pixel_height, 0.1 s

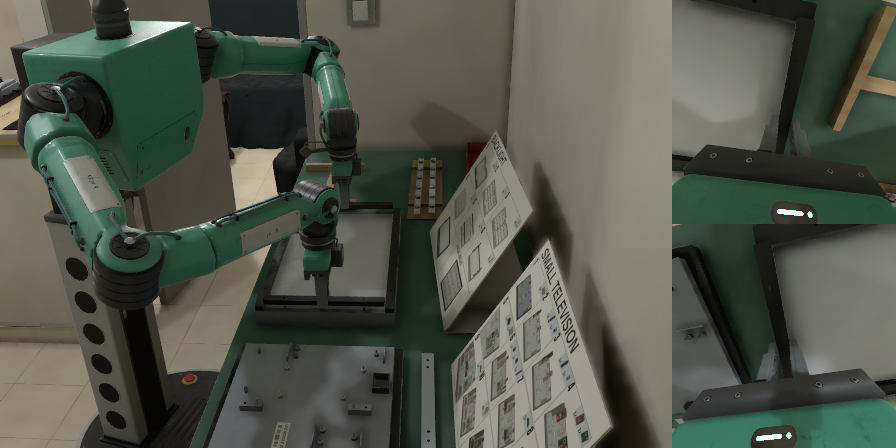R -66 746 1145, 1 100 1, 11 -1 99, 17. L -18 745 1576, 0 100 -1, 11 1 99, 17. Base. Camera 814, -3 46 89, 100 5 0

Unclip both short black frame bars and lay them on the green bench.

R322295070500500500483 L344200071500500500484 B500500500
